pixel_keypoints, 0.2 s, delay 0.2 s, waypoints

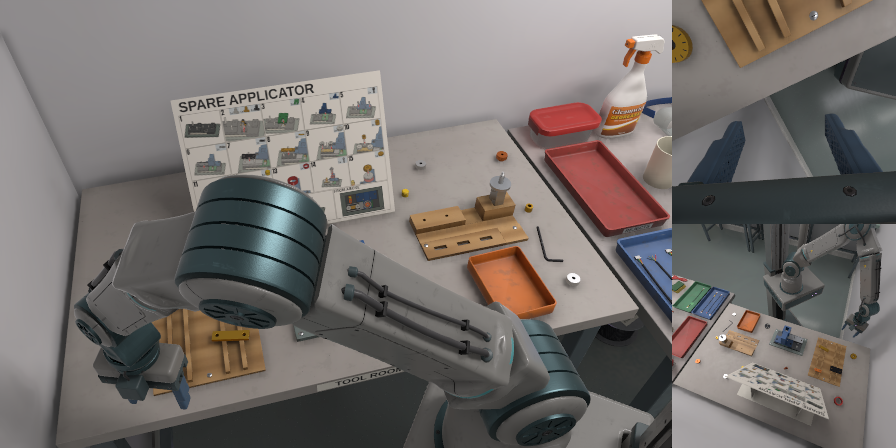R -267 261 852, 2 70 72, 99 7 -10, 68. Base. Camera 1677, -2 -69 -72

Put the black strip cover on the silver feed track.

R306613594297680580355677591 B500500500
